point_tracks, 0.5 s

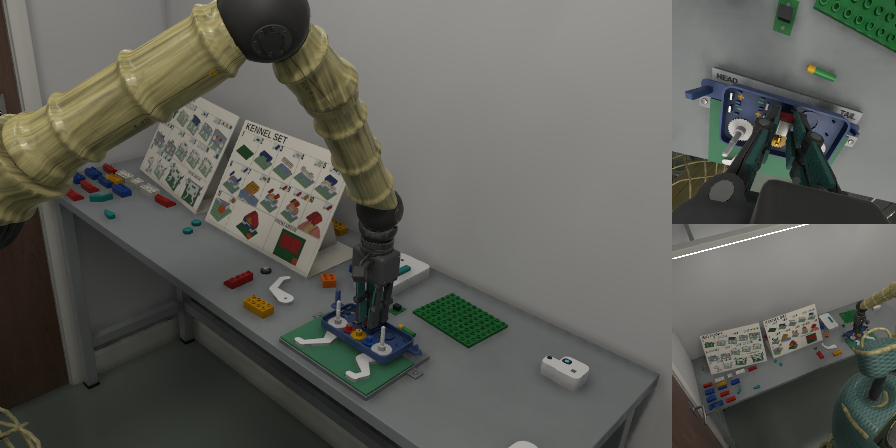R 73 179 1301, -4 90 43, 70 33 -63, 19. Base. Camera 781, 3 -90 -43
0: (375.0, 259.8, 1.249)
1: (364.1, 308.5, 1.313)
2: (378.6, 316.7, 1.288)
base: (0.000, 0.000, 0.000)

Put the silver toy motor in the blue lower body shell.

0: (374.7, 265.4, 1.254)
1: (365.5, 314.6, 1.315)
2: (376.5, 320.9, 1.296)
